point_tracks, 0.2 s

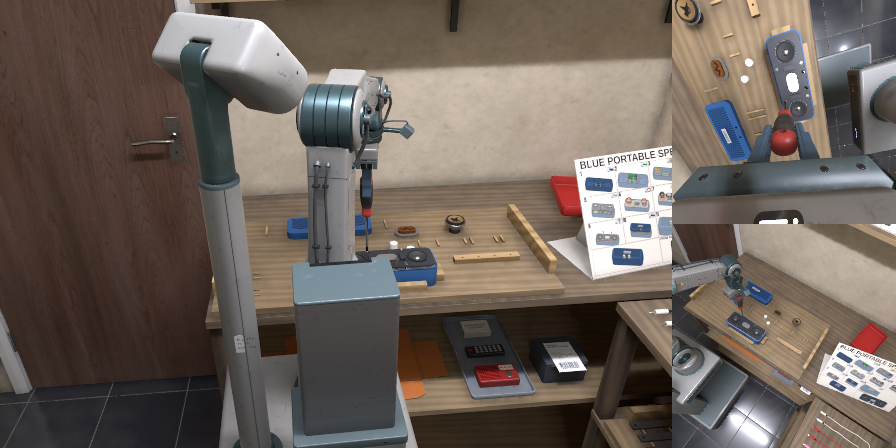R 72 -84 1290, 2 86 51, -9 51 -86, 31. Base. Camera 820, -2 -87 -49
0: (366.7, 138.4, 1.229)
1: (366.5, 182.0, 1.312)
2: (365.6, 192.0, 1.268)
base: (0.000, 0.000, 0.000)

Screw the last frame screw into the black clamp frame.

0: (366.3, 139.2, 1.231)
1: (368.4, 186.0, 1.299)
2: (363.8, 189.3, 1.285)
